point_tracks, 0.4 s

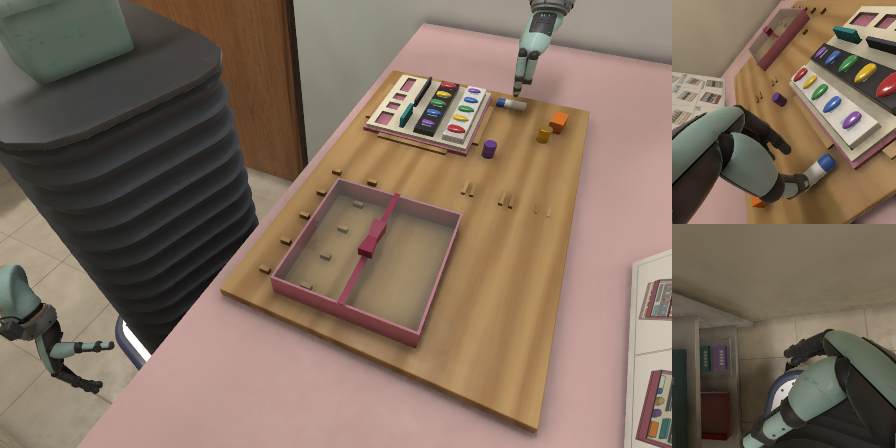R -410 250 738, 89 33 31, -42 85 33, 81, tips 13 -10 103, 18 89 104, 3 90 105. L 318 -243 737, 3 68 73, 38 -68 62, 16, tips 13 -19 104, 13 -59 105, 6 -36 63. Base. Camera 1255, -2 -67 -74
0: (22.8, 350.1, 0.700)
1: (107.2, 344.5, 0.721)
2: (93.2, 387.0, 0.754)
3: (0.013, -0.010, 0.103)
4: (0.018, 0.089, 0.104)
5: (0.003, 0.090, 0.105)
10: (540.4, 11.2, 0.649)
11: (518.9, 78.5, 0.748)
12: (516.4, 88.3, 0.726)
13: (0.013, -0.019, 0.104)
14: (0.013, -0.059, 0.105)
15: (0.006, -0.036, 0.063)
base: (0.000, 0.000, 0.000)

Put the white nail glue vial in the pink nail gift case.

0: (22.8, 350.0, 0.700)
1: (107.2, 344.4, 0.721)
2: (93.2, 386.9, 0.754)
10: (540.5, 12.9, 0.652)
11: (519.2, 79.3, 0.752)
12: (516.6, 89.3, 0.729)
